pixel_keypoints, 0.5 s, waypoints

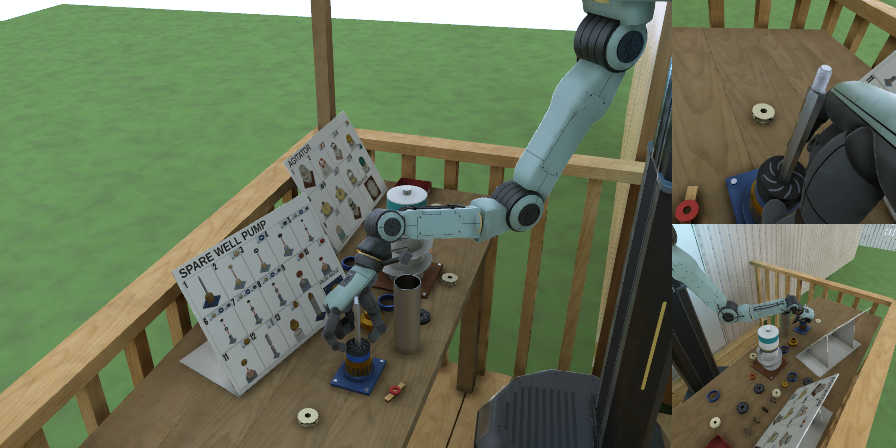R 47 257 1380, 20 97 15, -91 24 -34, 33, tips 19 21 135, 22 92 134, 8 53 79, -14 50 70. Base. Camera 994, -4 -87 -50

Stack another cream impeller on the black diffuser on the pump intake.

R511505457532586456511595458t502500499i499501501m500500510r500498509
